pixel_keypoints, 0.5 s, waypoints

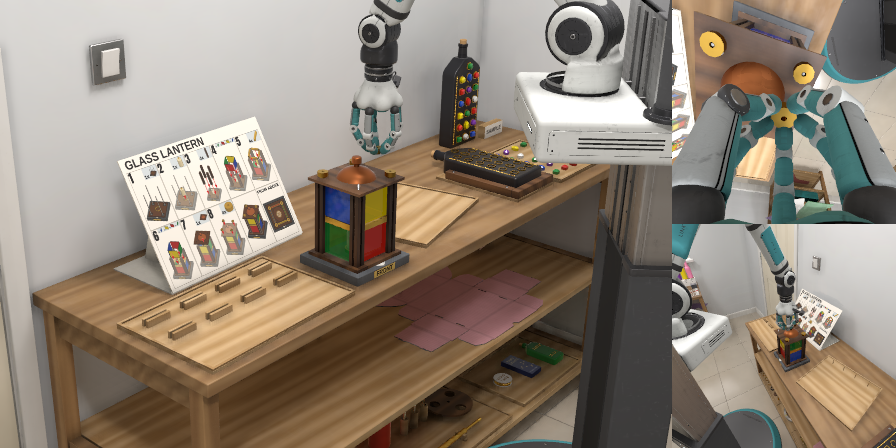R 88 -167 2197, 0 92 40, 19 39 -90, 19, tips 0 -18 145, 17 -6 145, 10 14 145, -10 14 145, -17 -6 145. Base. Camera 988, 1 -92 -39

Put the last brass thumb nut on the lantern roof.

R524318475518398470527402479t500506497i490503495m495494496r505494496l509502495 B500500500
